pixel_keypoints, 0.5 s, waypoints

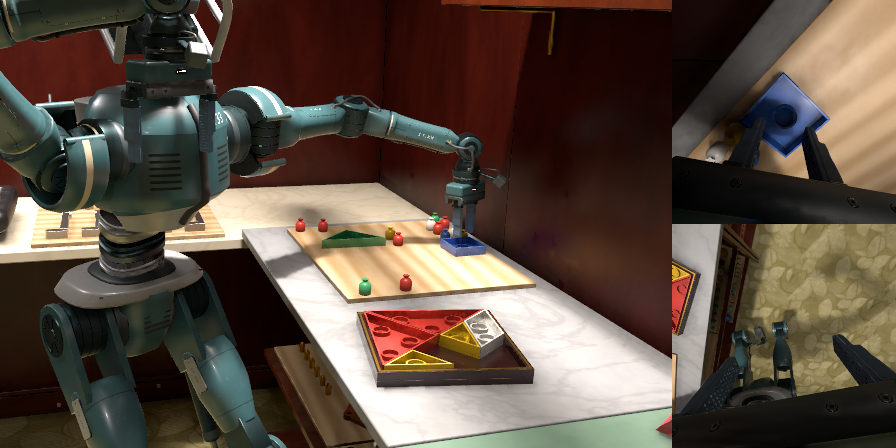R -226 -104 1100, -3 96 27, -66 18 -73, 110. L 315 14 1971, -1 97 26, -65 19 -73, 44. Base. Camera 600, 3 -96 -27

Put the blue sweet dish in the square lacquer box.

L627458504 B500500500
